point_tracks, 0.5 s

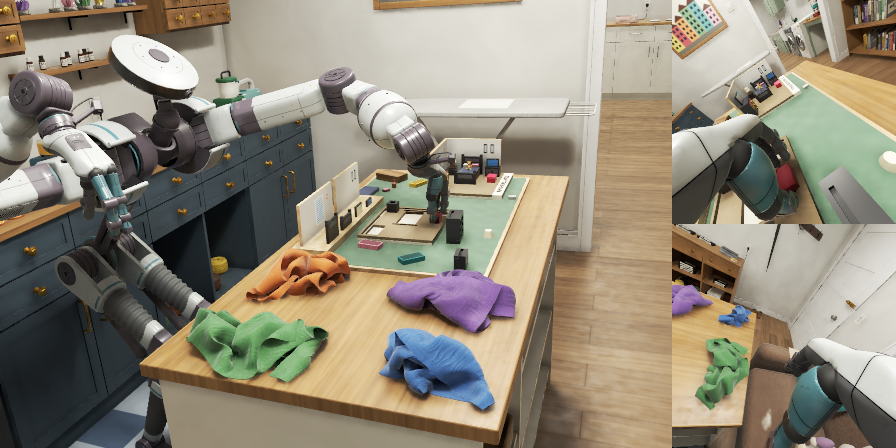R -426 -10 1207, 8 94 34, 68 20 -71, 119, tips 21 -14 152, 30 130 154, 6 130 155. L 281 -36 1838, 9 94 33, -37 34 -86, 49, tips 21 -23 153, 34 -92 155, 9 -92 155. Base. Camera 670, -7 -94 -34
0: (89.6, 154.1, 1.166)
1: (87.7, 210.5, 1.256)
2: (120.2, 225.0, 1.158)
3: (0.021, -0.014, 0.152)
4: (0.030, 0.130, 0.154)
5: (0.006, 0.130, 0.155)
10: (433.5, 168.8, 1.798)
11: (432.2, 214.3, 1.808)
12: (438.2, 206.3, 1.867)
13: (0.021, -0.023, 0.153)
14: (0.034, -0.092, 0.155)
15: (0.009, -0.092, 0.155)
base: (0.000, 0.000, 0.000)

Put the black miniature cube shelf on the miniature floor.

0: (89.3, 154.1, 1.166)
1: (87.4, 210.5, 1.256)
2: (119.9, 225.0, 1.158)
10: (440.0, 155.2, 1.705)
11: (433.6, 202.6, 1.723)
12: (449.3, 195.7, 1.766)
